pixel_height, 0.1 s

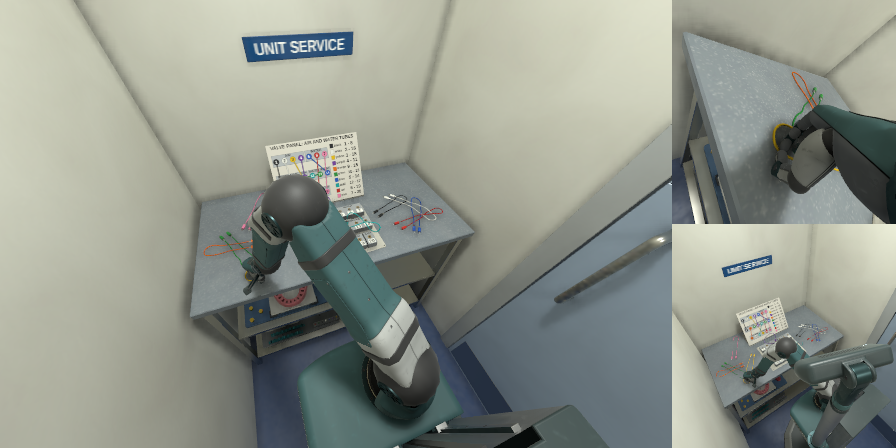R -290 744 418, 0 100 0, -76 0 64, 0, tips 18 38 107, 19 52 108, 7 43 74. Base. Head -19 47. Camera 740, 0 73 68, 100 0 0

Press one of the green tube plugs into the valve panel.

R256277001500500500500t501508495i501493495m500500497 B500500500
